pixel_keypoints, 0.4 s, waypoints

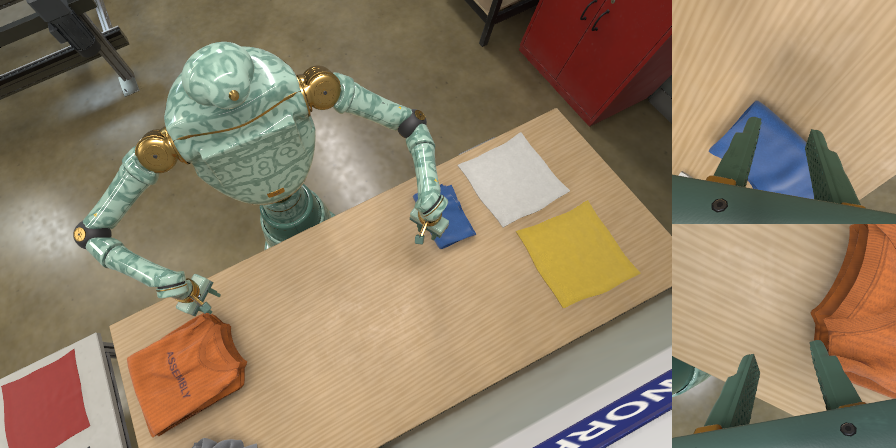R -396 251 1218, 25 42 87, -39 87 -30, 46. L 301 28 1256, 17 40 90, -77 -52 37, 41. Base. Camera 2189, -9 -36 -93

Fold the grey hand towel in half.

R354602500381601500371630500 L592488500582504500598518500 B533438407
